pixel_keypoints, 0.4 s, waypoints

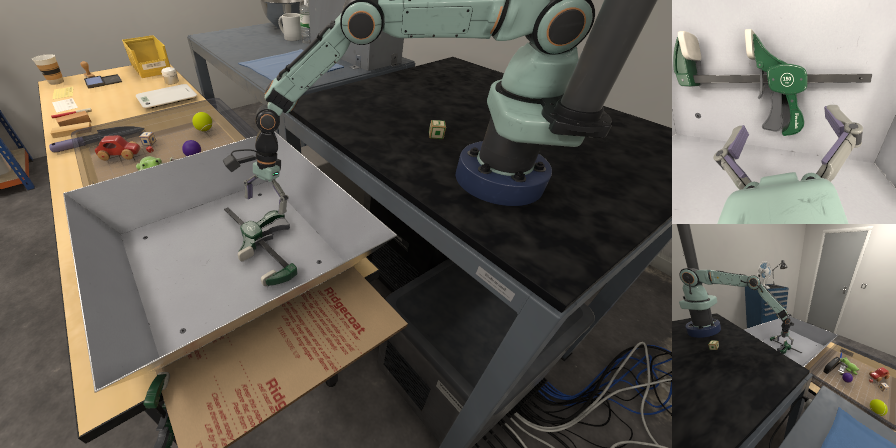R -165 -43 814, -13 86 50, -83 -37 41, 92. Camera 581, -1 -75 -67

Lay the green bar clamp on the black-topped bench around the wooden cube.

R431434538447515537412490533
